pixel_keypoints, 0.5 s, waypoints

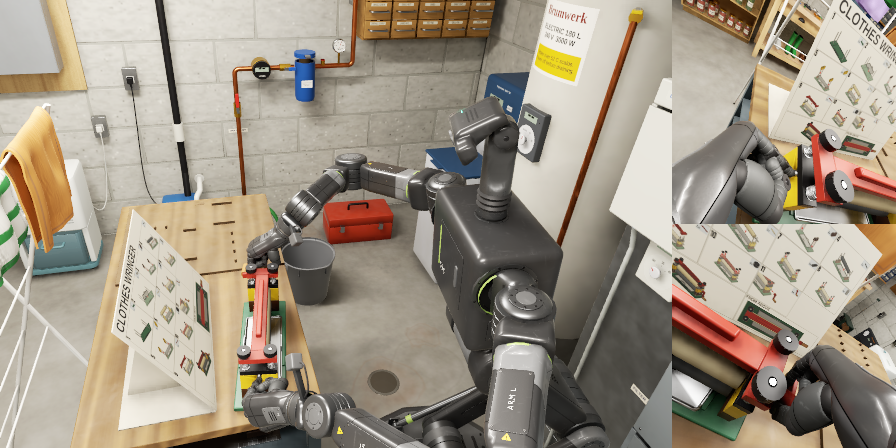R -188 137 1261, -3 86 51, -100 1 -7, 5, tips 17 33 124, 16 62 125, 7 45 63, -10 43 56, -22 41 51. L -153 319 976, -22 -13 97, 91 -39 15, 0, tips 21 -44 80, 17 -48 125, 6 -44 75, -10 -40 66, -23 -39 60. Base. Camera 881, 3 -84 -54

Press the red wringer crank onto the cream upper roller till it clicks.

R425519501431578499424578499t502516495i503485495m500500500r500500500l501499500 L428779500t500500500i500501500m500500500r500500500l500500500 B500500500
